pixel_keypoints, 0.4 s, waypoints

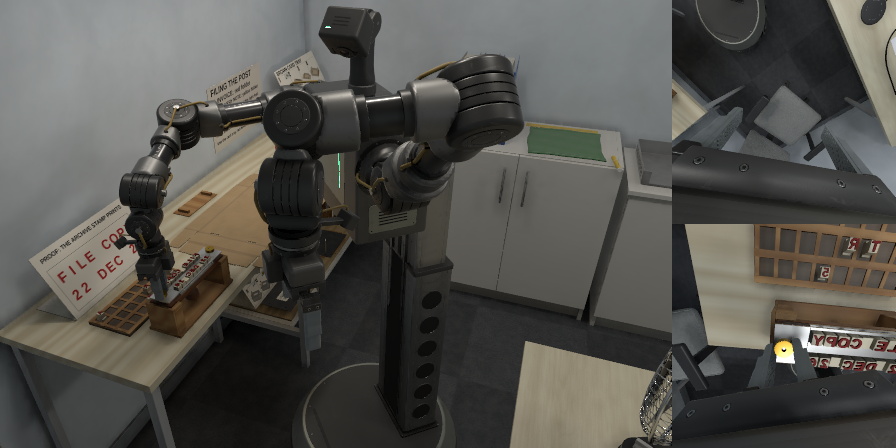R -440 169 1366, 2 85 52, 6 -52 85, 24. L -52 131 790, 2 85 52, 33 49 -81, 110. Base. Camera 976, -2 -85 -52

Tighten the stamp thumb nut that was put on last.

R317540500320602508332595492 L459530500 B500500500
